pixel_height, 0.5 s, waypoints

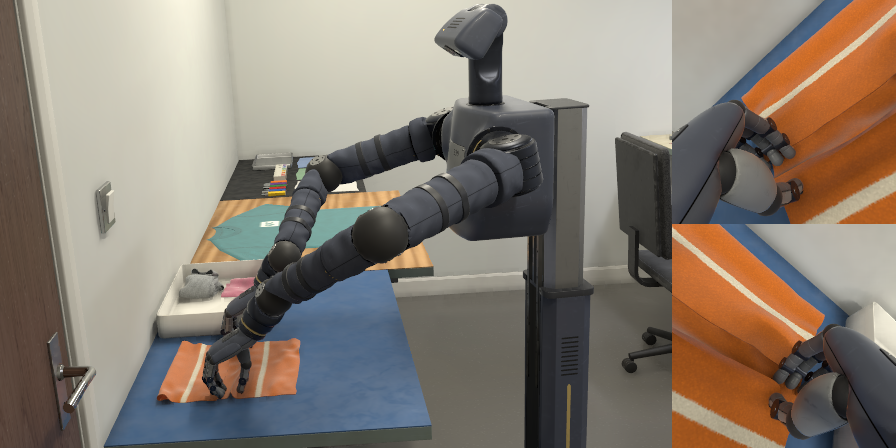R -248 734 1716, 0 100 0, -100 0 -2, 11, tips 16 37 121, 21 62 124, 4 64 124, -12 62 122, -28 64 109. L -253 733 1496, 0 100 0, 100 0 -4, 21, tips 14 -28 125, 21 -63 126, 4 -64 125, -13 -63 122, -28 -66 109. Base. Camera 748, -1 26 97, 100 6 0

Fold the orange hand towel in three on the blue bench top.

R244344011500500500489t501508498i500495499m500496500r500497500l500497500 L230388011500500500485t502491498i500507499m500504500r500507500l500507500 B500500500
